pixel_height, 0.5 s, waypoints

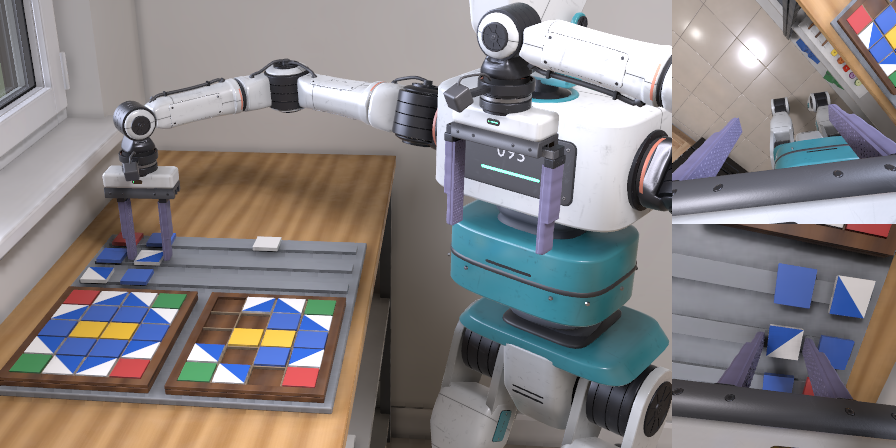R -367 752 1555, 0 100 0, -100 0 10, 57. L 202 504 1094, 0 100 0, -73 0 68, 128. Base. Camera 787, -1 41 91, 100 2 0

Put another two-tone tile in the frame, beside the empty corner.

R149252033500500500485 L497227283
